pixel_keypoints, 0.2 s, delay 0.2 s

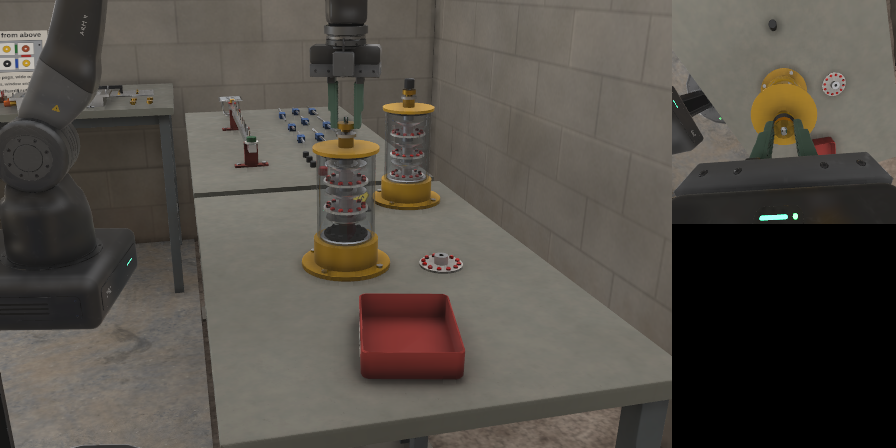R 17 -170 1127, 0 94 34, 99 4 -12, 27. Base. Camera 475, 0 -94 -34

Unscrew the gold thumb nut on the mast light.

R509233500500346486517342513 B500500500
